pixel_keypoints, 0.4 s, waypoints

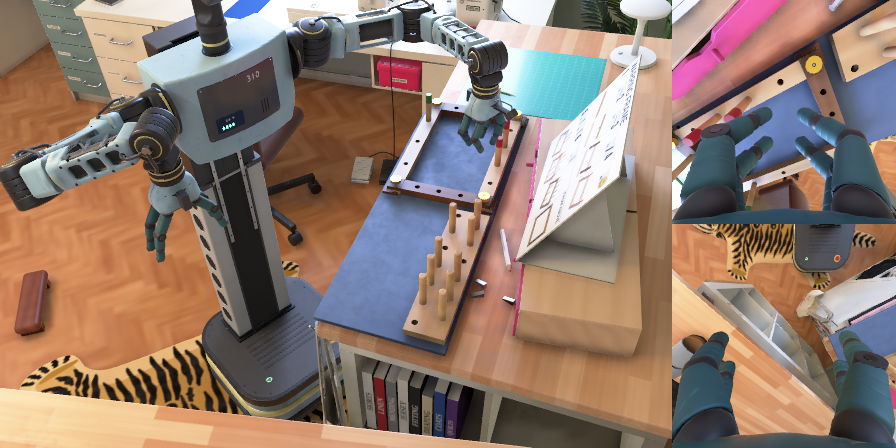R -274 16 1231, 8 72 69, 78 -47 40, 112, tips 19 -66 131, 19 66 131, -19 66 131, -19 -66 131. L 346 -199 1593, 9 72 69, -78 48 -40, 25, tips 19 21 131, 19 -20 131, -19 -20 131, -19 21 131. Base. Camera 2049, -9 -72 -69

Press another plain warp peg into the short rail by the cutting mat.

R335438500t500500500i500500500m500500500r500500500 L638378430629446436644439430t500499500i500500500m500500500r500500500 B500500500
